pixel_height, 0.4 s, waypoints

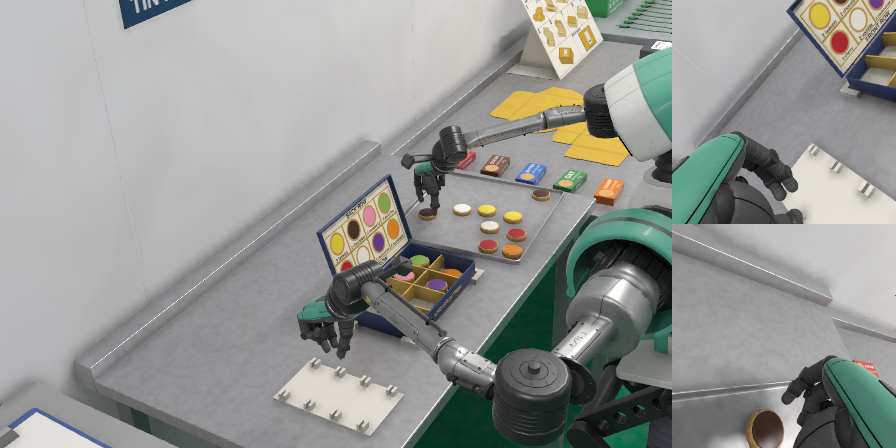R 141 1050 1876, 0 100 0, -35 0 94, 34, tips 15 13 124, 15 81 125, 6 43 74, -10 40 66, -21 39 59. L -69 959 1232, 0 100 1, 60 1 -80, 14, tips 15 -32 124, 23 -62 126, 7 -61 125, -10 -40 66, -21 -39 59. Base. Camera 1089, -4 50 86, 100 7 0

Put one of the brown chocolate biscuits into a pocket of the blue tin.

R426210018500500500499t500500500i500500500m500500499r500500500l500500500 L334346130500500500499t500500500i500500500m500500500r500500500l500500500 B500500500
